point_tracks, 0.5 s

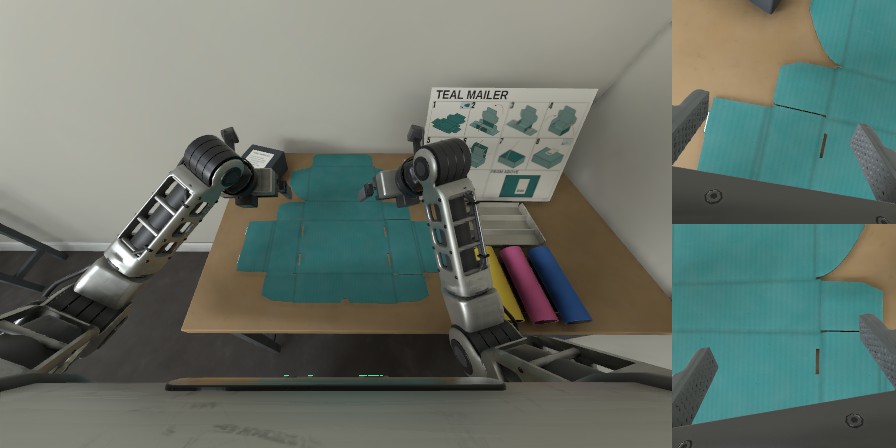R 118 -72 531, -16 8 98, 97 -14 17, 110. L -173 -70 536, 2 10 100, 100 -2 -2, 110. Base. Head 0 55. Camera 534, 0 -57 -82
0: (409.7, 179.0, 0.413)
1: (358.5, 196.1, 0.519)
2: (409.9, 189.5, 0.542)
10: (240.9, 179.5, 0.417)
11: (289.8, 193.3, 0.535)
12: (235.8, 194.5, 0.537)
base: (0.000, 0.000, 0.000)
head: (-0.001, 0.961)

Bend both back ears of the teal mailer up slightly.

0: (416.5, 164.8, 0.482)
1: (374.6, 197.7, 0.581)
2: (423.2, 198.4, 0.590)
10: (269.2, 166.3, 0.492)
11: (307.0, 198.6, 0.592)
12: (258.5, 200.3, 0.596)
